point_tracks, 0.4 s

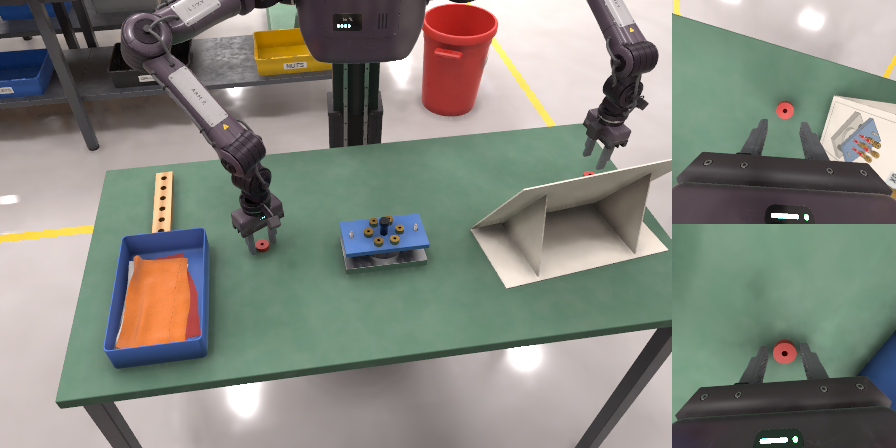R -176 46 1347, 2 70 72, -79 45 -42, 46. L 671 -171 1463, 1 70 72, 31 68 -67, 46. Base. Camera 1872, -1 -70 -72
0: (255.5, 206.4, 1.261)
1: (273.0, 236.0, 1.361)
2: (249.6, 248.9, 1.333)
10: (609.0, 118.8, 1.377)
11: (601.3, 164.9, 1.442)
12: (585.8, 149.7, 1.485)
base: (0.000, 0.000, 0.000)

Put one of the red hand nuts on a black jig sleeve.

0: (255.5, 206.2, 1.260)
1: (264.9, 240.4, 1.351)
2: (257.9, 244.2, 1.342)
10: (608.9, 118.8, 1.377)
11: (601.2, 164.9, 1.442)
12: (585.7, 149.6, 1.485)
base: (0.000, 0.000, -0.001)
